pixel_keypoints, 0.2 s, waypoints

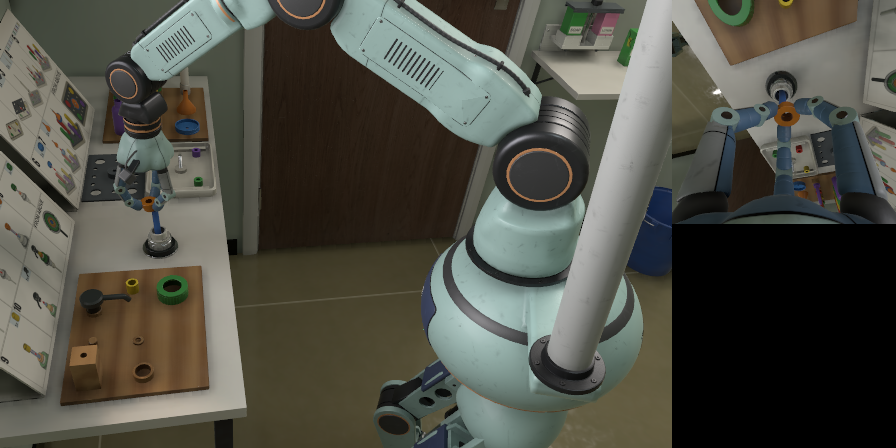R -340 -43 1133, -11 77 63, -81 -43 39, 22, tips 0 -16 145, 19 11 146, -17 10 146. Base. Camera 835, 10 -77 -63

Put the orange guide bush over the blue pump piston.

R315377508327466508314454506t500526484i463479470m537482471
